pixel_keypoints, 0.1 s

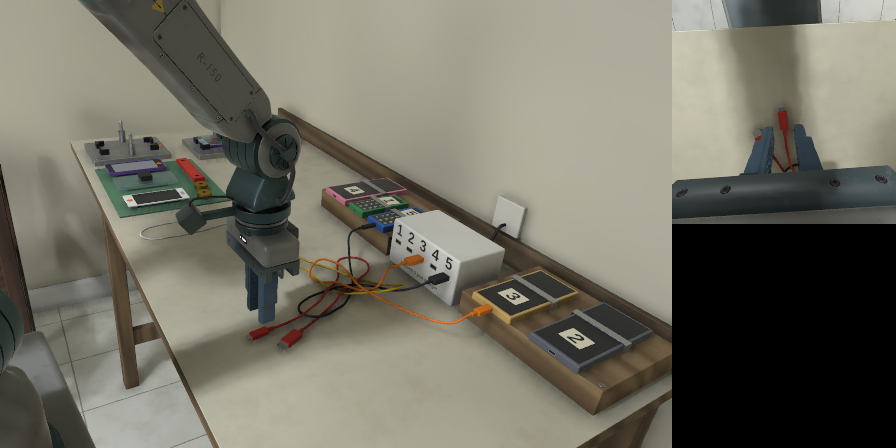R -99 109 696, -7 90 44, -56 -40 73, 22. Base. Camera 1278, 8 -89 -44

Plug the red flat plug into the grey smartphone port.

R424525513430654516417632510 B500500500
